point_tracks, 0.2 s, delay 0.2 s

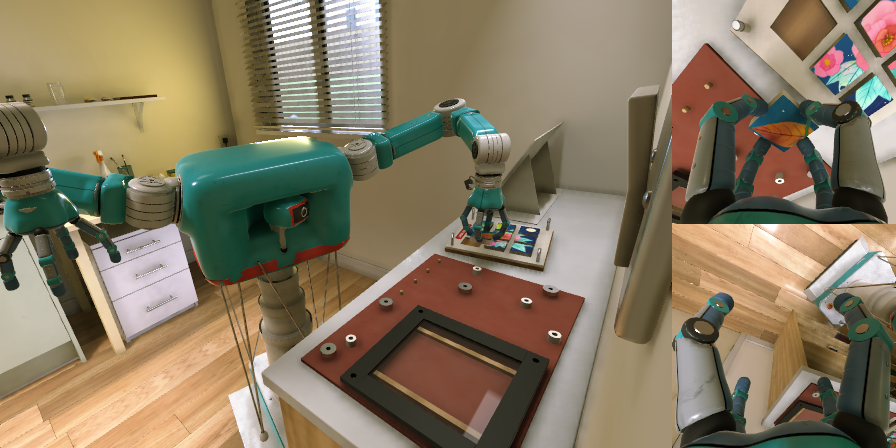R -426 71 538, 8 92 39, 87 -26 42, 120, tips 0 -67 123, 66 0 123, 0 66 123, -66 0 123. L 374 24 867, 8 92 38, 61 -35 72, 45, tips 0 29 123, 30 0 122, 0 -29 122, -29 0 122. Base. Camera 472, -8 -92 -38
0: (32.6, 195.7, 0.491)
1: (8.5, 282.5, 0.508)
2: (115.7, 254.8, 0.567)
3: (0.000, -0.067, 0.123)
4: (0.066, 0.000, 0.123)
5: (0.000, 0.066, 0.123)
6: (-0.066, 0.000, 0.123)
10: (486.2, 187.0, 0.821)
11: (486.0, 227.9, 0.890)
12: (478.3, 237.3, 0.843)
13: (0.000, 0.029, 0.123)
14: (0.030, 0.000, 0.122)
15: (0.000, -0.029, 0.122)
16: (-0.029, 0.000, 0.122)
base: (0.000, 0.000, 0.000)

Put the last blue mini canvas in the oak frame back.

0: (32.7, 195.6, 0.491)
1: (8.3, 282.4, 0.508)
2: (115.8, 254.7, 0.567)
4: (0.066, 0.000, 0.124)
5: (0.000, 0.066, 0.124)
6: (-0.066, 0.000, 0.124)
10: (476.7, 185.9, 0.907)
11: (475.8, 224.1, 0.971)
12: (470.6, 230.6, 0.934)
13: (0.000, 0.019, 0.119)
14: (0.015, 0.000, 0.117)
15: (0.000, -0.014, 0.118)
16: (-0.014, 0.000, 0.117)
